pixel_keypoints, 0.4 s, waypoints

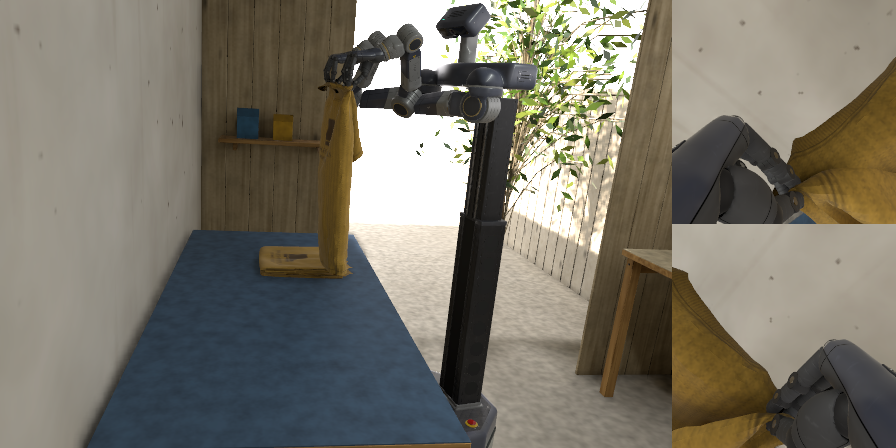R -15 -495 1895, -42 90 12, -79 -29 -55, 0, tips 15 35 124, 22 47 125, 4 44 124, -13 47 122, -27 49 109. L 38 -440 1694, -42 90 12, 90 40 16, 0, tips 17 -33 124, 21 -47 125, 8 -47 126, -12 -47 121, -27 -49 110. Base. Camera 1494, 7 -97 -25

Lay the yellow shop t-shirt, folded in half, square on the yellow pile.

R509242499497291499493287499t503532484i497482490m501493496r500500500l500500500 L527237499514293499508288499t503466485i497519490m497510494r500500500l500499500 B443444437
